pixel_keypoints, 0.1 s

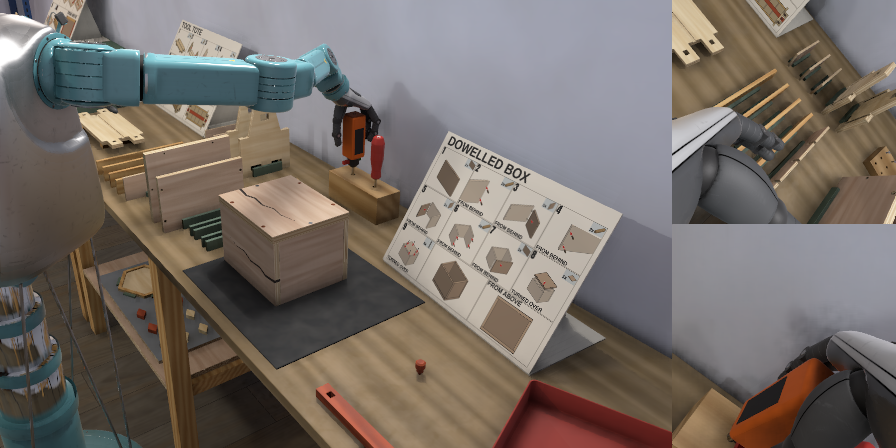R 41 -206 1585, -1 88 48, 85 -24 47, 67, tips 16 6 124, 21 88 125, 5 89 125. L -538 -301 1555, 80 58 -16, -3 -22 -97, 96, tips 15 12 123, 21 -106 124, 4 -106 125. Base. Camera 739, 1 -88 -48

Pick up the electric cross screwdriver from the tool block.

R517301502502378503530369501t500505500i500495500m500495500 L234267500263293502280321498t500500501i500500500m500500500 B500500500
